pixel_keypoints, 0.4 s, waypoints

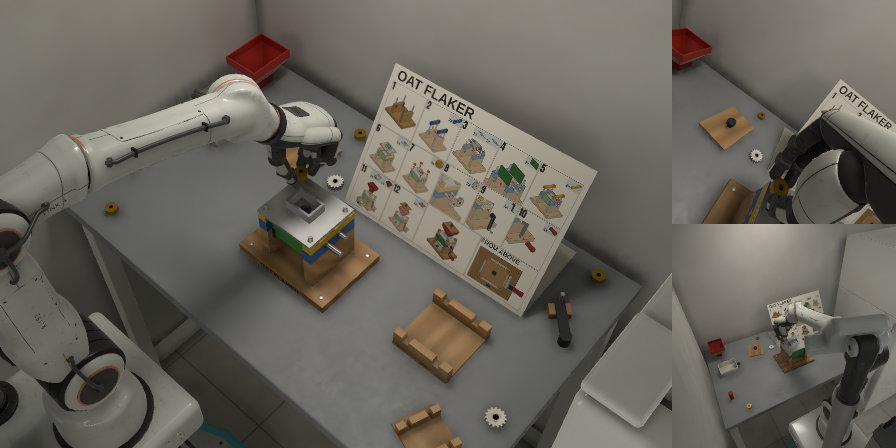R -66 -99 1472, 2 63 78, 68 -58 45, 17, tips 22 46 176, 34 84 178, 8 85 178, -15 61 79, -31 59 72. Base. Camera 2101, -2 -63 -78

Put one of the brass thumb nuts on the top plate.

R459349502459425504467415499t501512497i499495498m500495498r501500500l501500500 B500500500
